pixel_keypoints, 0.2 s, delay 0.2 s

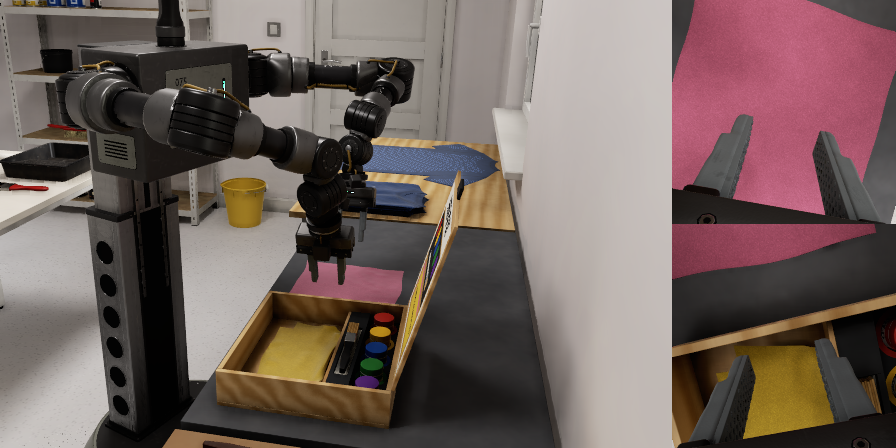R -16 109 1356, 5 81 59, 98 8 -19, 45. L 33 29 1580, -7 100 6, -98 -7 19, 45. Base. Camera 693, 2 -94 -34

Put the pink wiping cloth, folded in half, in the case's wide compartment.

R495504565483567561511572562 L521443557504510557530514558 B500500500
